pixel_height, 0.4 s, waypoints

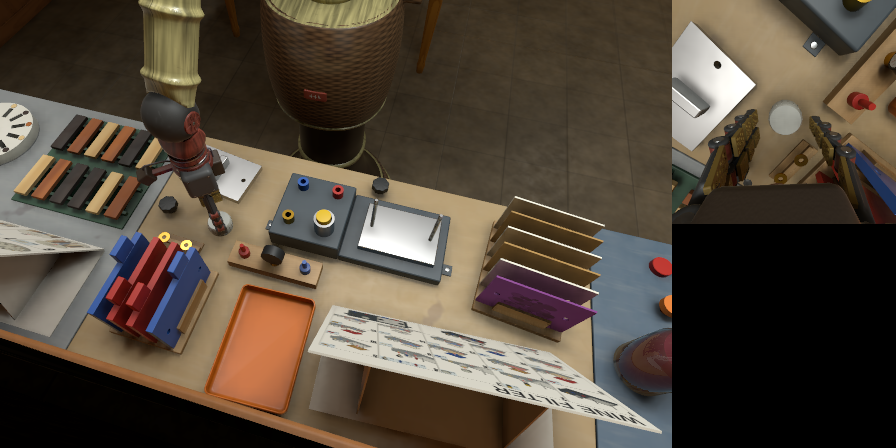R -241 729 448, 0 100 0, 41 0 -91, 70. Base. Camera 785, 1 87 50, 100 -2 0

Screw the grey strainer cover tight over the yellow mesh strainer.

R217218033500501500500 B500499500
